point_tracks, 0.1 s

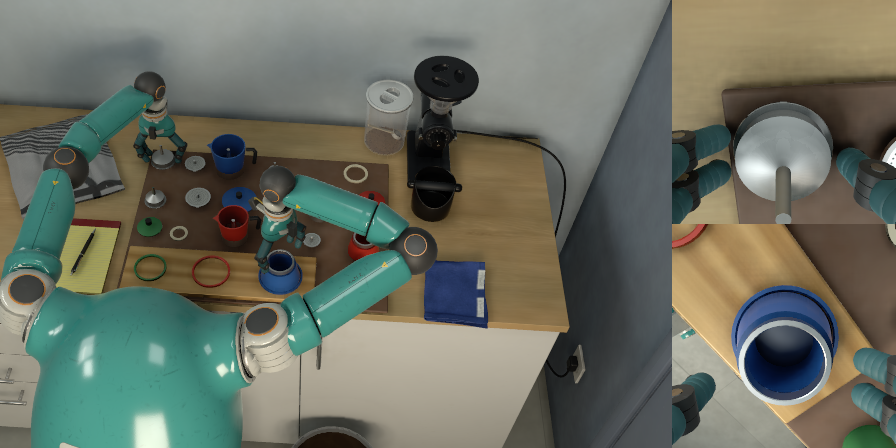R -124 66 1785, -4 62 78, 62 -60 50, 81, tips 0 -50 145, 12 49 146, -12 48 147. L -445 -174 2071, -4 63 78, 99 14 -6, 62, tips 0 40 145, 12 -39 146, -12 -39 146. Base. Camera 1551, 4 -62 -78
0: (277.9, 218.8, 1.691)
1: (263.7, 267.0, 1.760)
2: (293.7, 238.8, 1.811)
3: (0.000, -0.050, 0.145)
4: (0.012, 0.049, 0.146)
5: (-0.012, 0.048, 0.147)
10: (155.4, 121.3, 1.978)
11: (177.4, 157.3, 2.069)
12: (146.1, 153.2, 2.074)
13: (0.000, 0.040, 0.145)
14: (0.012, -0.039, 0.146)
15: (-0.012, -0.039, 0.146)
base: (0.000, 0.000, 0.000)

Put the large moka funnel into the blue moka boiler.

0: (279.8, 214.7, 1.687)
1: (262.9, 260.3, 1.758)
2: (292.3, 237.6, 1.804)
3: (0.000, -0.041, 0.145)
4: (0.012, 0.040, 0.146)
5: (-0.012, 0.040, 0.147)
10: (155.4, 121.3, 1.978)
11: (175.6, 157.2, 2.069)
12: (147.9, 153.3, 2.074)
13: (0.000, 0.032, 0.145)
14: (0.012, -0.031, 0.146)
15: (-0.012, -0.031, 0.146)
